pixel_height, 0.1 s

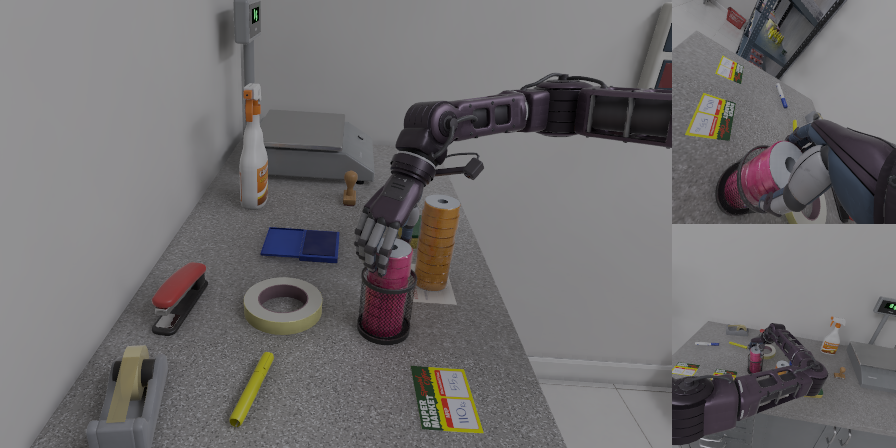R 101 371 649, -2 100 0, -57 -1 -82, 60, tips 12 3 104, 18 76 105, 3 76 105, -11 70 102, -24 70 91. Camera 499, 2 44 90, 100 -5 0

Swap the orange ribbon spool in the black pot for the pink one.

R391257126500500500515t500490500i500510500m500511500r500513500l500511498
